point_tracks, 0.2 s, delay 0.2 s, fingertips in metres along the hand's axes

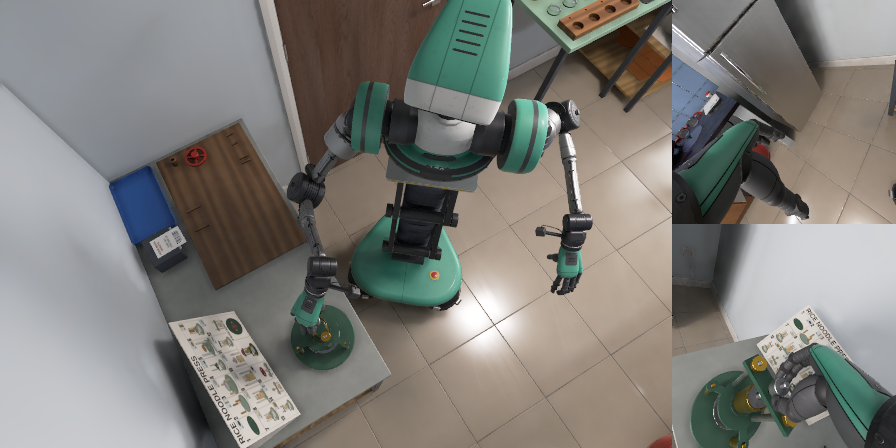R -60 276 1315, 5 39 92, -46 83 -32, 21, tips 15 28 124, 24 64 125, 7 64 125, -10 43 56, -22 42 51. L 710 164 1506, 5 37 93, 1 -93 37, 96, tips 15 12 123, 21 -101 126, 4 -106 126, -13 -107 122, -28 -104 102. Base. Camera 1609, -5 -39 -92
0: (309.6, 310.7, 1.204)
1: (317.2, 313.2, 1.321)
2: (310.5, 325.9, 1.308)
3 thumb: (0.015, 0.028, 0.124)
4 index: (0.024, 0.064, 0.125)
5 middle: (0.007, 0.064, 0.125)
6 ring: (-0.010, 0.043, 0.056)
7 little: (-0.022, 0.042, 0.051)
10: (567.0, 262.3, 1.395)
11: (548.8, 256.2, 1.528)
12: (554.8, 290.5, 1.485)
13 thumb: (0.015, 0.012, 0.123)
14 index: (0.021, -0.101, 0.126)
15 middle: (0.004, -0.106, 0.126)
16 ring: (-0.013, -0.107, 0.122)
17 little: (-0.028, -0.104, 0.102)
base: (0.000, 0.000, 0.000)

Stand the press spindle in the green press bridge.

0: (310.2, 311.1, 1.204)
1: (318.0, 317.3, 1.317)
2: (310.2, 322.5, 1.312)
3 thumb: (0.015, 0.032, 0.123)
4 index: (0.024, 0.062, 0.124)
5 middle: (0.007, 0.062, 0.124)
7 little: (-0.021, 0.042, 0.051)
10: (567.1, 262.5, 1.395)
11: (548.8, 256.3, 1.528)
12: (554.8, 290.7, 1.485)
14 index: (0.021, -0.105, 0.125)
